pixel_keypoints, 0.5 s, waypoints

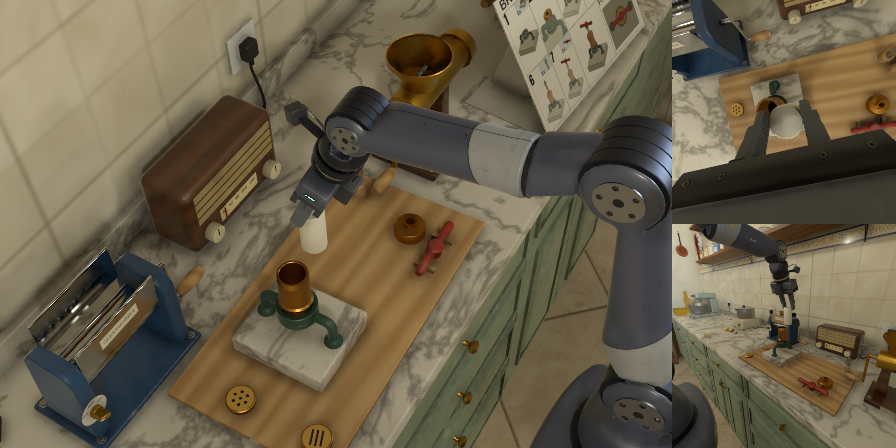R -42 -24 1325, -32 46 83, 46 -69 56, 38. Base. Camera 1296, -5 -64 -77

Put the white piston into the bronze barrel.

R473447491446517499452502483 B500500500
